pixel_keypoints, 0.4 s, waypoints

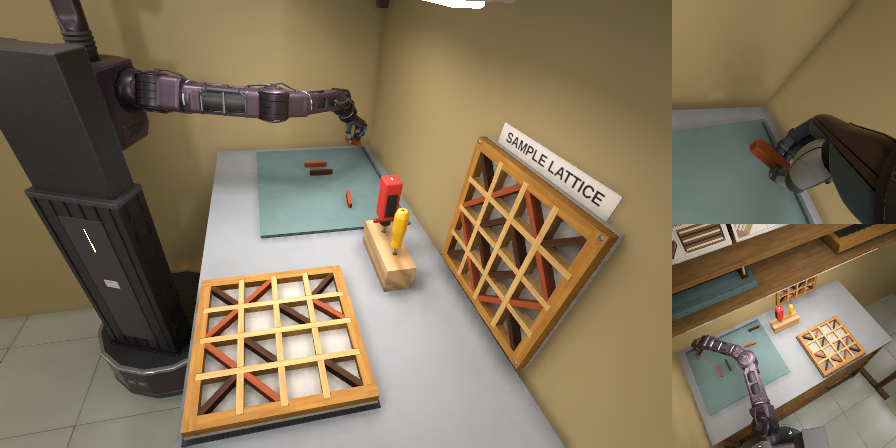R 65 -314 1274, -4 78 62, 72 -41 56, 8, tips 13 28 104, 20 50 105, 6 49 105, -8 35 49, -18 34 44. Base. Camera 614, 5 -79 -61

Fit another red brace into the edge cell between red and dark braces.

R522304345521359364525357355t501507498i499498500m499497499r500500500l500500500
